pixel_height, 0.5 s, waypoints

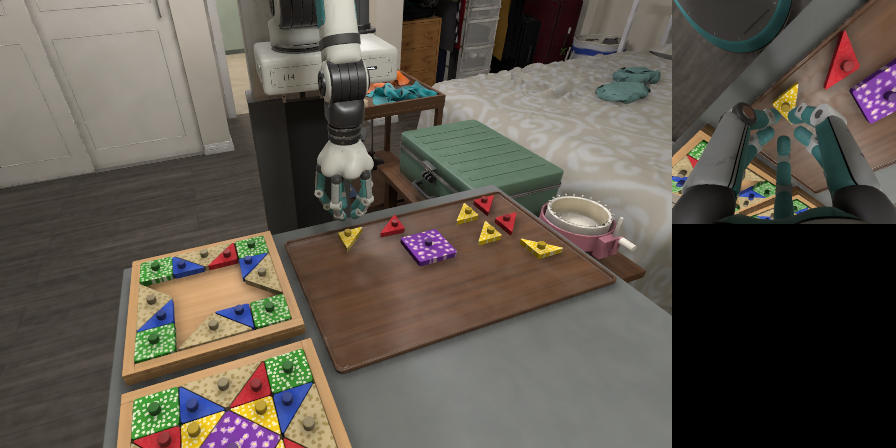R 3 452 693, -1 100 0, 26 0 -97, 26, tips 0 -21 147, 20 -6 147, 12 17 147, -13 17 147, -20 -6 147. Base. Camera 537, -2 58 82, 100 4 0

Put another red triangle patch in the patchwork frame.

R395198083500500499501t500500500i500500500m500500500r500500500l500500500 B500500500
